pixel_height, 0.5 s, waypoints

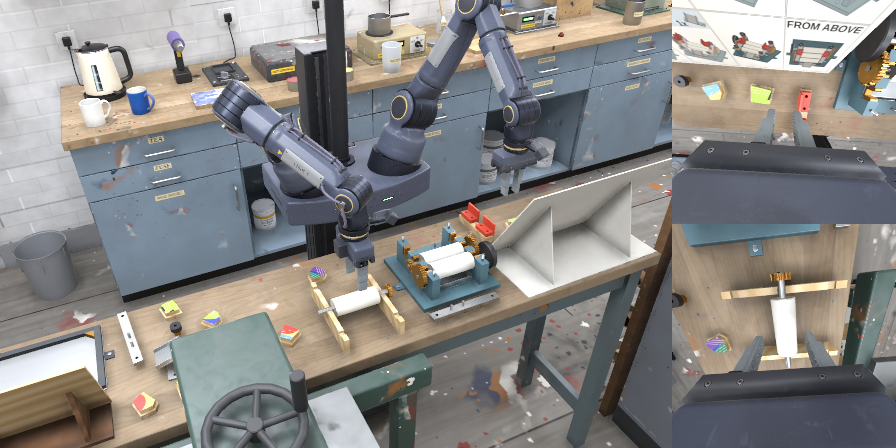R 8 848 1016, 1 100 1, 38 0 -92, 59. L 432 807 1309, 0 100 0, -93 0 -37, 24. Base. Camera 964, -3 57 82, 100 5 0

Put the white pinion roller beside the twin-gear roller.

R355299044500500501500 L509188157 B500500500
